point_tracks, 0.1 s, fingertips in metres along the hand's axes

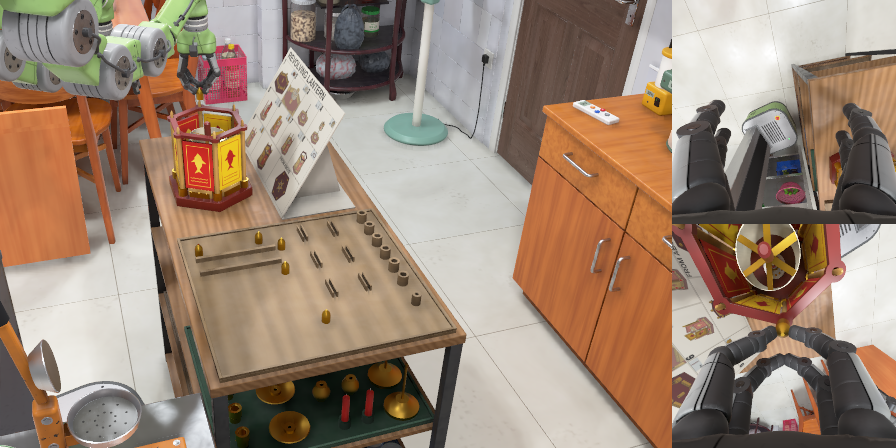R -338 -342 1903, -4 82 56, -100 2 -10, 10, tips 19 -14 146, 18 12 146, -18 5 145, -18 -6 145. L -605 -364 2043, -4 83 55, 99 -3 13, 126, tips 18 74 147, 18 -74 147, -18 -74 147, -18 74 147. Base. Camera 1028, 4 -83 -56
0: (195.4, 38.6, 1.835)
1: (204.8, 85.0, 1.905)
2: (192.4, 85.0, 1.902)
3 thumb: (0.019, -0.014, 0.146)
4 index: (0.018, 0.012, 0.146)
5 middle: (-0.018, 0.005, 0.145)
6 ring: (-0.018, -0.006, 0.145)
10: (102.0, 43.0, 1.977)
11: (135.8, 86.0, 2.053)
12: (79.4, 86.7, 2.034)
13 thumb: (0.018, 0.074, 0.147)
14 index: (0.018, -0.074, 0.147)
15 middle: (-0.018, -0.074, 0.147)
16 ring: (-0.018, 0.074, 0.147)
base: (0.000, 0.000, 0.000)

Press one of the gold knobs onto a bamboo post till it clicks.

0: (195.7, 40.2, 1.838)
1: (203.0, 86.5, 1.907)
2: (194.9, 86.5, 1.905)
3 thumb: (0.019, -0.002, 0.141)
4 index: (0.018, -0.007, 0.138)
5 middle: (-0.018, -0.012, 0.136)
6 ring: (-0.018, 0.010, 0.137)
10: (102.1, 43.0, 1.977)
11: (135.9, 86.1, 2.053)
12: (79.4, 86.7, 2.034)
